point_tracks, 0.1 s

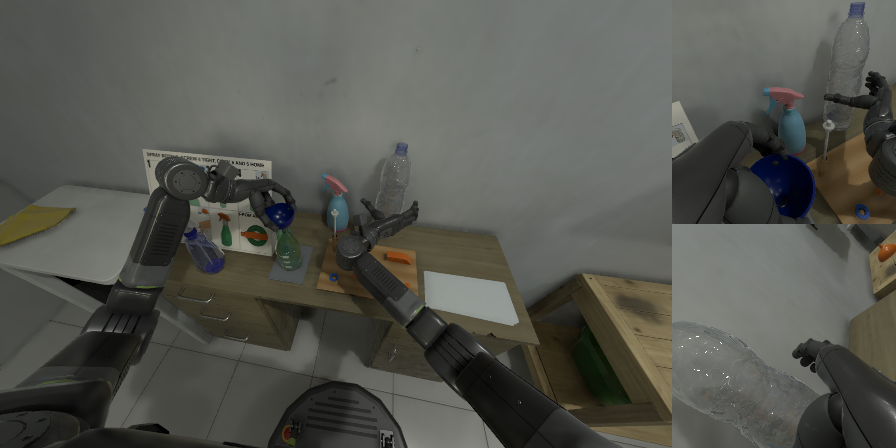R 161 -69 677, 12 -73 67, 99 9 -9, 96, tips 15 -30 112, 21 123 113, 4 122 115, -12 121 113, -28 117 92. L -133 -20 560, 49 71 51, -37 70 -61, 63, tips 15 -7 124, 24 -84 126, 6 -87 125, -10 -43 56, -22 -42 51. Base. Head 7 44. Camera 611, -1 -68 -73
0: (389.9, 230.0, 0.597)
1: (368.9, 198.7, 0.683)
2: (407.8, 201.7, 0.672)
3: (0.015, -0.030, 0.112)
4: (0.021, 0.123, 0.113)
5: (0.004, 0.122, 0.115)
6: (-0.012, 0.121, 0.113)
7: (-0.028, 0.117, 0.092)
10: (248.8, 175.8, 0.498)
11: (272.8, 226.6, 0.534)
12: (289.8, 204.2, 0.585)
13: (0.015, -0.007, 0.124)
14: (0.024, -0.084, 0.126)
15: (0.006, -0.087, 0.125)
16: (-0.010, -0.043, 0.056)
17: (-0.022, -0.042, 0.051)
base: (0.000, 0.000, 0.000)
head: (0.121, 0.762)

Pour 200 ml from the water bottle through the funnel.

0: (389.9, 222.5, 0.614)
1: (369.4, 193.0, 0.700)
2: (407.3, 195.8, 0.690)
3: (0.015, -0.027, 0.114)
4: (0.021, 0.118, 0.117)
5: (0.004, 0.117, 0.119)
6: (-0.012, 0.116, 0.117)
7: (-0.028, 0.113, 0.096)
10: (248.6, 175.8, 0.498)
11: (274.3, 224.4, 0.539)
12: (288.3, 206.0, 0.580)
13: (0.016, -0.019, 0.124)
14: (0.023, -0.078, 0.125)
15: (0.006, -0.081, 0.125)
16: (-0.011, -0.042, 0.056)
17: (-0.021, -0.042, 0.051)
